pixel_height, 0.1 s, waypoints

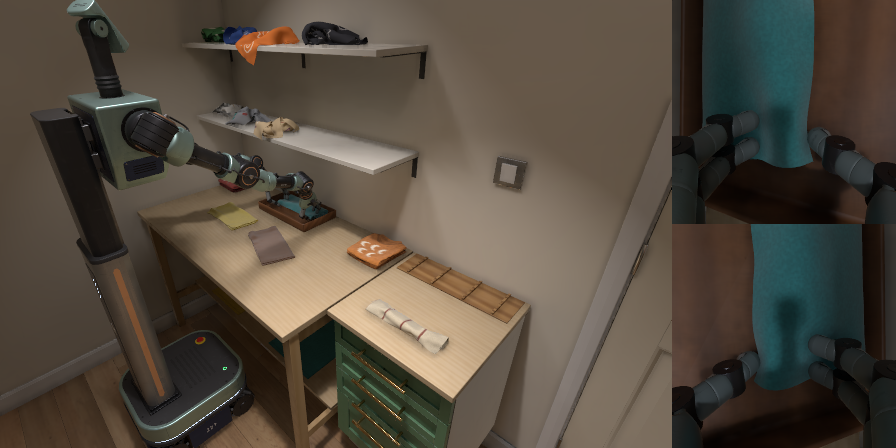R -136 782 1549, 7 87 48, 66 -40 64, 36, tips 0 -27 145, 12 26 147, -12 26 147. L -295 783 1707, 49 87 6, -66 41 -64, 36, tips 0 27 145, 12 -27 147, -12 -27 147. Base. Camera 816, -1 48 88, 100 3 0

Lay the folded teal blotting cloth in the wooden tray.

R310214030500500500487t500508498i500493498m500493498 L281200029500500499487t500492498i500507498m500507498 B500500500
